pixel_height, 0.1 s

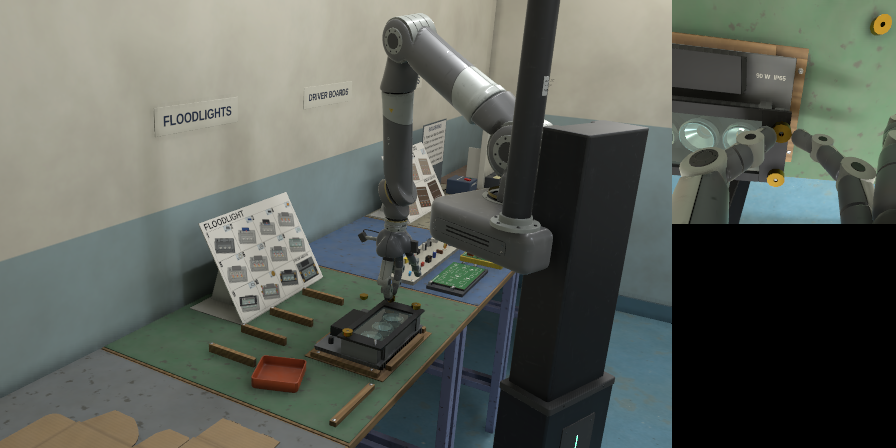R 180 717 1669, 0 100 0, 45 0 89, 16, tips 0 -21 176, 30 116 165, 0 19 178, -30 125 157. Base. Camera 830, 1 31 95, 100 -4 0

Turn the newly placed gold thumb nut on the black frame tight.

R390288113500442499501t500500500i500505495m500500500r500501500
